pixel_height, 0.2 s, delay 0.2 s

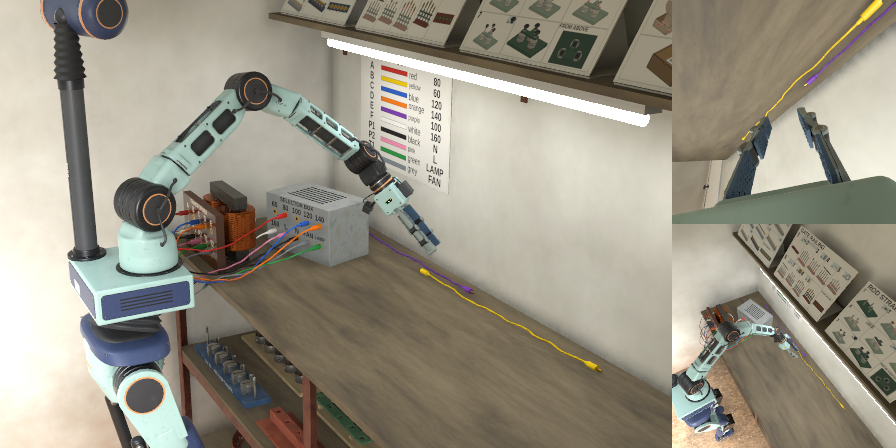R 235 802 2272, 63 76 -18, 25 2 97, 49. Base. Camera 966, 0 31 95, 100 1 0

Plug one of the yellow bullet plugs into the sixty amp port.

R456271089500509493500
